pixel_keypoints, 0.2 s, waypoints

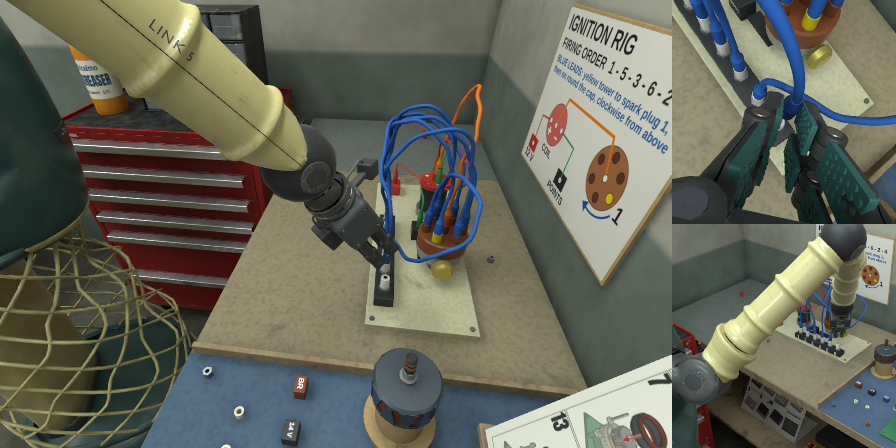R 69 40 565, 48 47 74, 53 51 -67, 13. Base. Camera 520, -1 -79 -61

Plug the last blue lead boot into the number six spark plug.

R508484499538532492545544508 B500500500
